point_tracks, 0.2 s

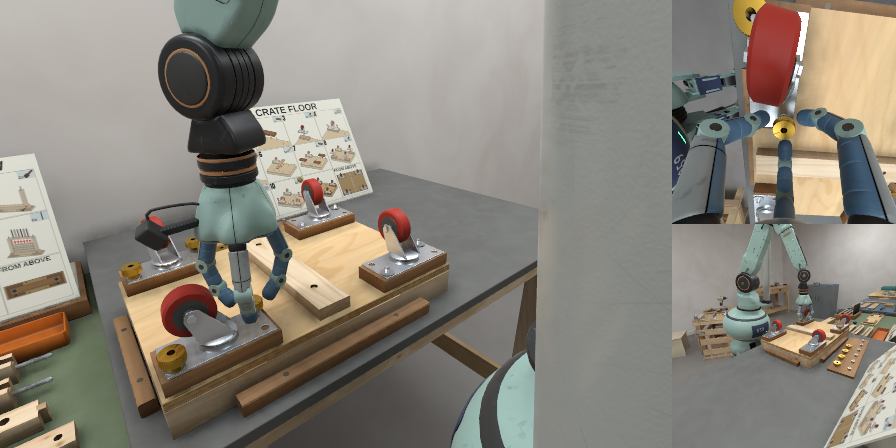R -105 91 456, 5 92 38, -20 -37 91, 37, tips 0 -27 146, 23 12 146, -22 15 146. Base. Camera 352, -5 -92 -39
0: (233.7, 204.8, 0.410)
1: (248.3, 311.3, 0.430)
2: (248.9, 285.4, 0.482)
3: (0.000, -0.027, 0.146)
4: (0.023, 0.012, 0.146)
5: (-0.022, 0.015, 0.146)
base: (0.000, 0.000, 0.000)

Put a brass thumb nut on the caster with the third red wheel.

0: (234.1, 204.9, 0.410)
1: (248.7, 312.7, 0.428)
2: (249.3, 284.4, 0.485)
3: (0.000, -0.029, 0.146)
4: (0.026, 0.015, 0.147)
5: (-0.026, 0.015, 0.147)
